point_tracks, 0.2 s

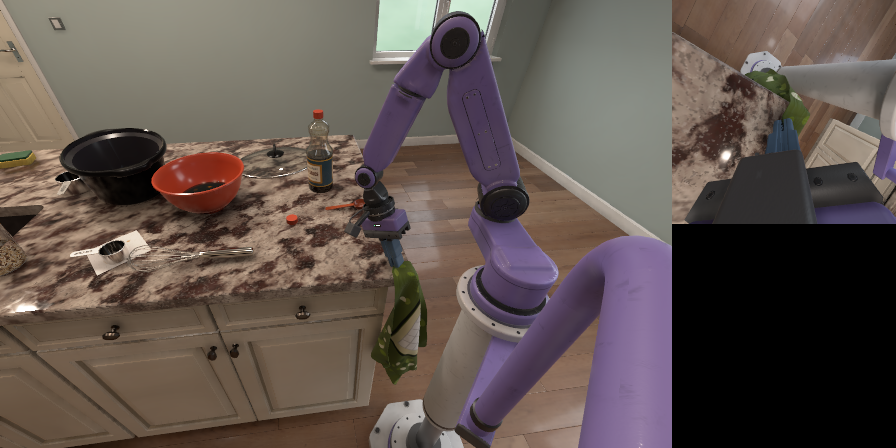R 141 85 706, 33 87 36, 72 1 -70, 2. Camera 524, 0 -78 -62
0: (380.8, 214.0, 0.663)
1: (391.0, 258.5, 0.714)
2: (399.0, 259.4, 0.698)

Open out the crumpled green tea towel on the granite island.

0: (372.6, 210.1, 0.672)
1: (381.8, 253.9, 0.726)
2: (390.5, 255.1, 0.709)
